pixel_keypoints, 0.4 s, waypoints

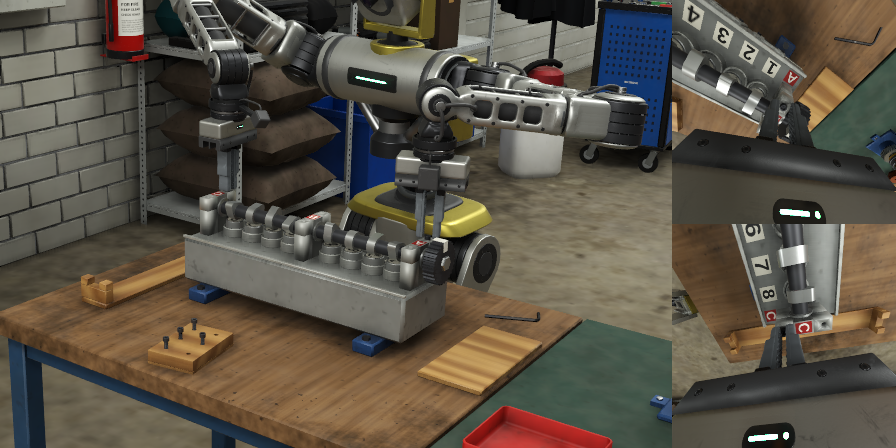R -193 -74 1971, -4 95 32, -52 25 -82, 8. L 148 9 1757, -4 95 31, 97 11 -21, 15. Base. Camera 738, 4 -95 -31

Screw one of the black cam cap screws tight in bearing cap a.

R392340500395436498388439502 L596398500598507502584506499 B500500500
